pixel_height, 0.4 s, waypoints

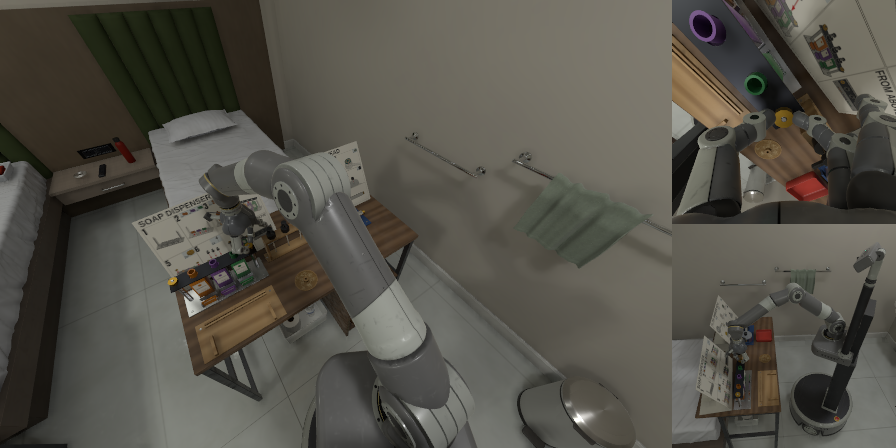R -321 678 523, -1 100 1, 10 0 100, 21, tips 0 -23 175, 30 100 174, 0 21 177, -30 104 173. Base. Camera 823, 0 74 68, 100 0 0

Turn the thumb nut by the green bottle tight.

R247243147500497500487t500499500i500500501m500501500r500500500 B500500500
